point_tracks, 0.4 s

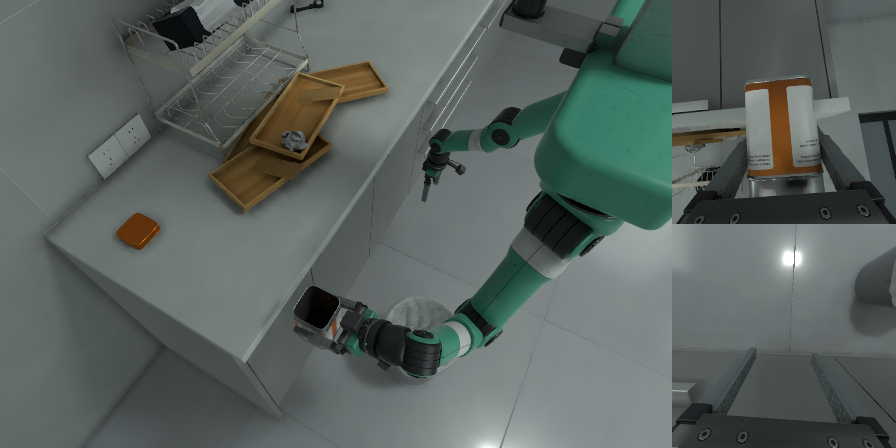R 335 -121 1553, 3 55 83, -55 70 -45, 80. L -49 180 878, -78 -15 61, -51 72 -47, 74. Base. Camera 1672, -3 -55 -83
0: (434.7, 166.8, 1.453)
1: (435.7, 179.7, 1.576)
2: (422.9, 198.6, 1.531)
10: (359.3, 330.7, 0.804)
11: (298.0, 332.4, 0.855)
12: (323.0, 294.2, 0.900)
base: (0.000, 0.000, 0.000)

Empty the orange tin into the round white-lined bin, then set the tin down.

0: (434.6, 166.7, 1.453)
1: (435.5, 179.7, 1.576)
2: (422.7, 198.5, 1.531)
10: (366.7, 352.1, 0.895)
11: (310.2, 363.4, 0.929)
12: (323.7, 329.4, 0.981)
